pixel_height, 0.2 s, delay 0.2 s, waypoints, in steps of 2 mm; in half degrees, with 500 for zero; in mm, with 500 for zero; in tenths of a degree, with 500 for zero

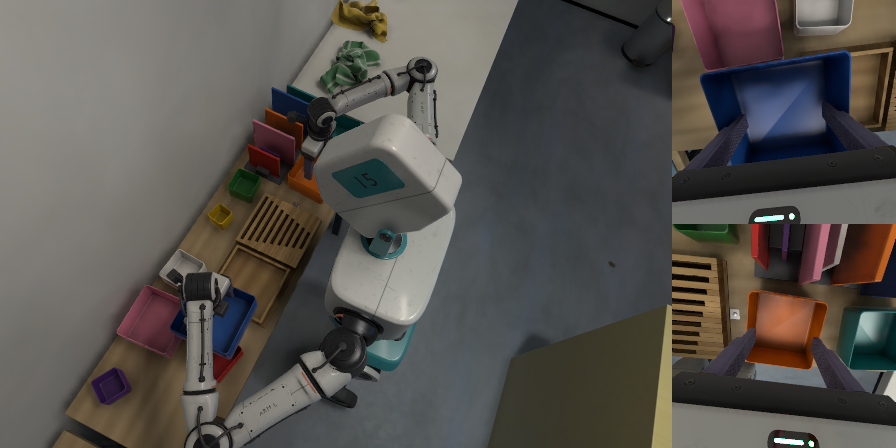R 57 1204 781, 0 100 0, 47 0 88, 91. L -194 1174 277, -1 100 0, 38 0 92, 122. Base. Camera 2172, 9 90 43, 99 -10 0

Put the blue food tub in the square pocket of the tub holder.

R315163484500500501500 L235285495500494499506 B500500500
